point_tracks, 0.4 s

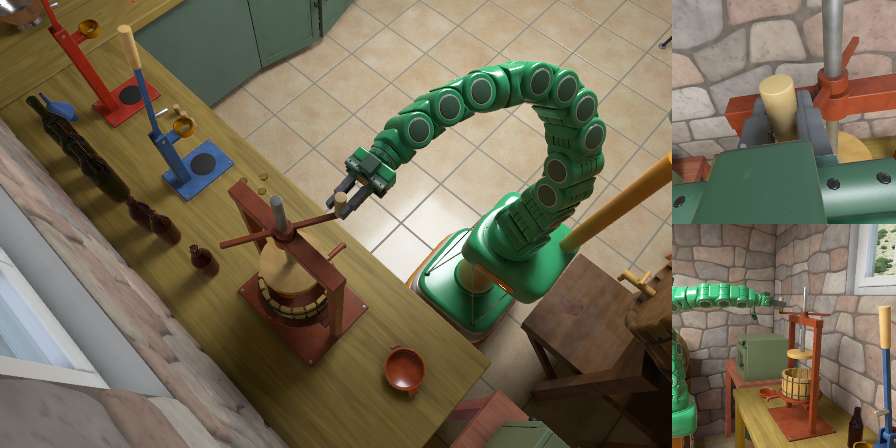R 5 -33 897, -67 73 -16, -74 -62 27, 24. Camera 2294, 0 -40 -92
0: (377.2, 163.3, 0.916)
1: (345.7, 213.3, 0.891)
2: (329.2, 199.7, 0.902)

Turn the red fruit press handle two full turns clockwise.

0: (373.6, 196.2, 0.885)
1: (343.2, 249.9, 0.859)
2: (326.8, 237.4, 0.869)
